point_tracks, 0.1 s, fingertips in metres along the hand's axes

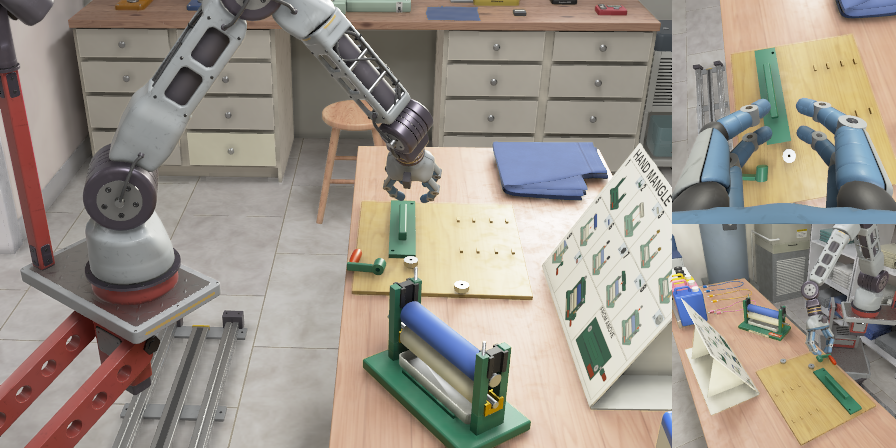R 161 -73 1787, 14 41 90, 98 10 -20, 28, tips 19 -22 146, 18 22 146, -18 23 147, -18 -23 147. Base. Camera 947, -1 -88 -47
0: (409.2, 159.9, 1.679)
1: (401.3, 186.6, 1.791)
2: (424.2, 188.8, 1.782)
3 thumb: (0.019, -0.022, 0.146)
4 index: (0.018, 0.022, 0.146)
5 middle: (-0.018, 0.023, 0.147)
6 ring: (-0.018, -0.023, 0.147)
base: (0.000, 0.000, 0.000)

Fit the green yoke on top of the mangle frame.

0: (405.9, 157.6, 1.728)
1: (396.0, 182.9, 1.841)
2: (418.5, 184.3, 1.835)
4 index: (0.018, 0.022, 0.147)
5 middle: (-0.018, 0.022, 0.146)
6 ring: (-0.018, -0.022, 0.146)
